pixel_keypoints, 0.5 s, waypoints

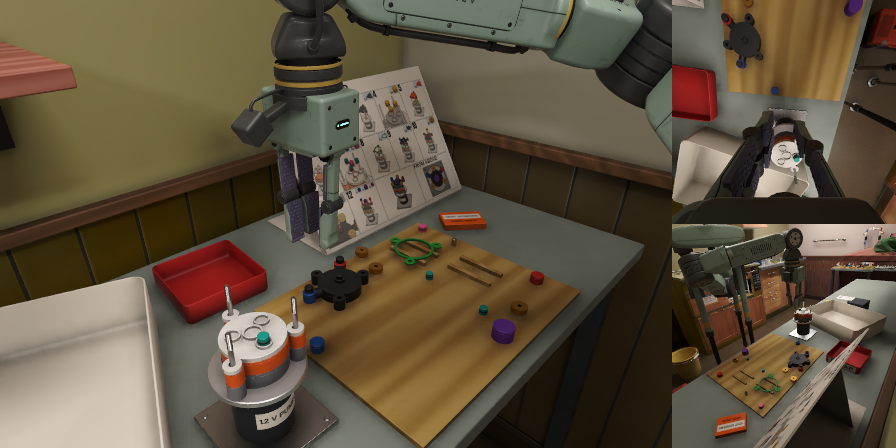R -23 2 506, 2 88 47, 74 31 -60, 26. Base. Camera 1237, -2 -88 -47

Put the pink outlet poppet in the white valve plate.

R551326828535443788562453806
